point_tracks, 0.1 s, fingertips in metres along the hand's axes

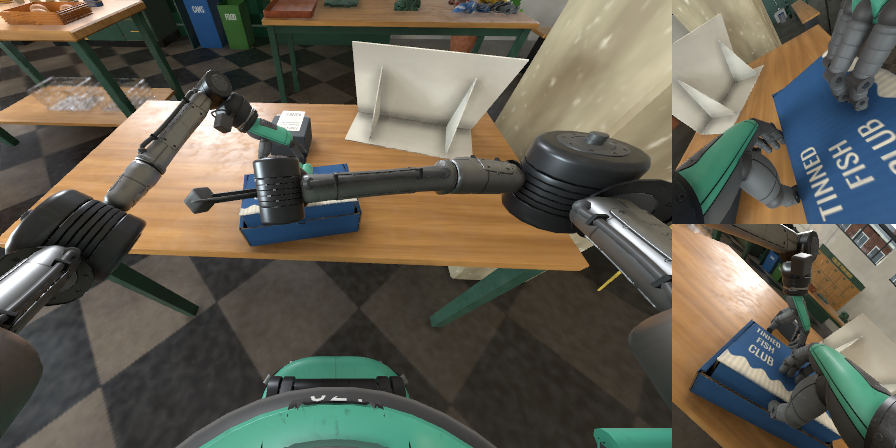R -98 -45 469, -2 43 90, -16 -89 42, 45, tips 16 18 124, 21 77 125, 4 78 125, -13 75 122, -28 74 110. L -135 -141 592, 3 68 73, -97 20 -15, 65, tips 16 -6 124, 21 -87 125, 4 -87 125, -12 -87 122, -28 -89 109. Base. Head 0 46. Camera 1264, 0 -58 -81
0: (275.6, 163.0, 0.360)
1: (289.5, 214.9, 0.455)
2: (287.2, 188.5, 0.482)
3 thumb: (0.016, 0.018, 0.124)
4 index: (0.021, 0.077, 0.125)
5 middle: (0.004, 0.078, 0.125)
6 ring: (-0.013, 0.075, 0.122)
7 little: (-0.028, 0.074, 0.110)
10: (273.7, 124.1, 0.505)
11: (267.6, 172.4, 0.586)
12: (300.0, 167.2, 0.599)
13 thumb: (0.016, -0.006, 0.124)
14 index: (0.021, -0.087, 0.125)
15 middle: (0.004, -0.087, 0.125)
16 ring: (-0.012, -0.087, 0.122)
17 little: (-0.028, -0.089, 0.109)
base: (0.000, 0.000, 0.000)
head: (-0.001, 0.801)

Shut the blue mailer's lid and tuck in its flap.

0: (275.6, 151.2, 0.374)
1: (288.9, 207.9, 0.458)
2: (287.9, 190.4, 0.486)
3 thumb: (0.016, 0.025, 0.123)
4 index: (0.021, 0.072, 0.125)
5 middle: (0.004, 0.076, 0.125)
6 ring: (-0.013, 0.074, 0.122)
10: (273.7, 124.3, 0.505)
11: (267.8, 172.6, 0.586)
12: (299.9, 167.4, 0.599)
13 thumb: (0.018, -0.007, 0.124)
15 middle: (0.004, -0.086, 0.125)
17 little: (-0.028, -0.090, 0.110)
